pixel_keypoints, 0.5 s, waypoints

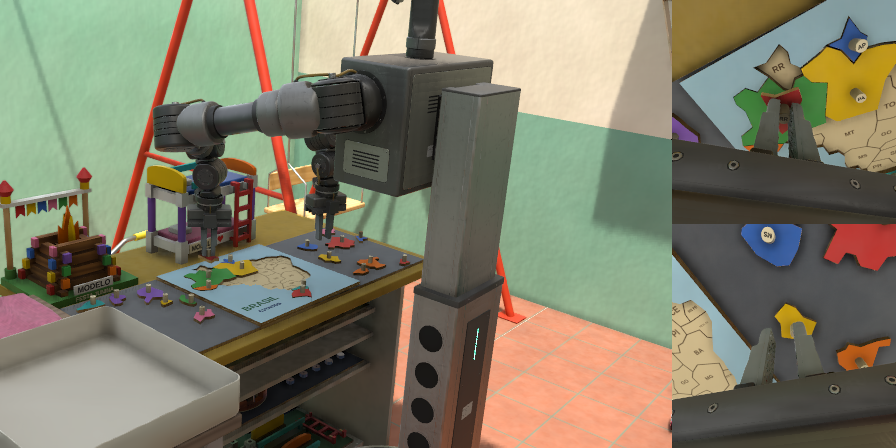R -36 31 2203, -8 94 33, 83 -13 55, 21. L -332 70 2022, -7 94 32, 98 0 22, 11. Base. Camera 798, 7 -95 -31

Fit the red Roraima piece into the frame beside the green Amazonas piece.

R495458497486519498498517495 L368471510372535511365536509 B500500500
